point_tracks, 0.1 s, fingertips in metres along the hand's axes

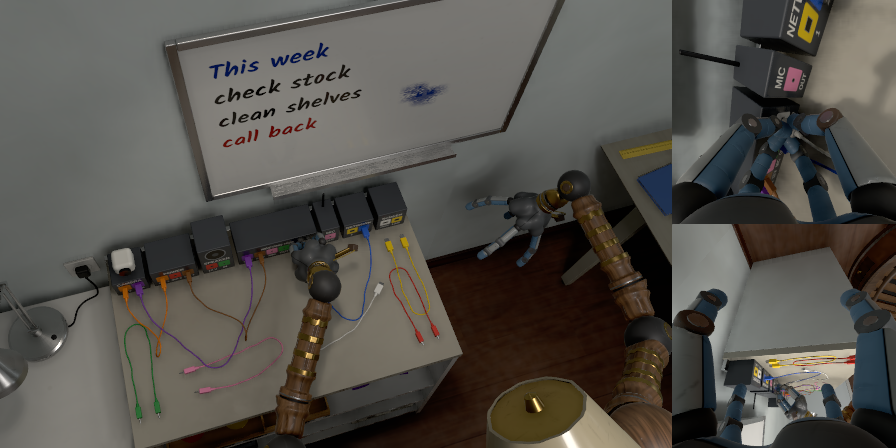R 462 29 1892, -53 45 71, -51 50 -70, 195, tips 0 -110 179, 109 0 179, 0 109 179, -109 0 179. L -76 65 1889, -17 -32 93, 92 29 27, 9, tips 0 20 178, 2 5 169, -1 -9 173, -16 -7 176. Base. Camera 1755, 4 -47 -88
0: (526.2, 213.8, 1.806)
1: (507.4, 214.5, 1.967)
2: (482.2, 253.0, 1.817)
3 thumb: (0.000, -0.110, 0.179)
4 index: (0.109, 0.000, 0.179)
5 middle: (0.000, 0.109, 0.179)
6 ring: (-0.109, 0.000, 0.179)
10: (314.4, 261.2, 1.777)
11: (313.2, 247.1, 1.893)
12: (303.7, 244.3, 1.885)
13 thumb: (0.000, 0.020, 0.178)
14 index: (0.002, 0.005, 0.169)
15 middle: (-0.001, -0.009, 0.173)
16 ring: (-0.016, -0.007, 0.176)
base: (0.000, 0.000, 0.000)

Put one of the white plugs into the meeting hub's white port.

0: (526.1, 213.7, 1.807)
1: (507.4, 214.4, 1.968)
2: (482.1, 252.9, 1.817)
10: (313.3, 259.8, 1.782)
11: (310.8, 245.2, 1.897)
12: (304.2, 243.2, 1.891)
13 thumb: (0.000, 0.000, 0.166)
14 index: (-0.009, 0.000, 0.161)
15 middle: (0.000, 0.010, 0.160)
16 ring: (0.010, 0.000, 0.159)
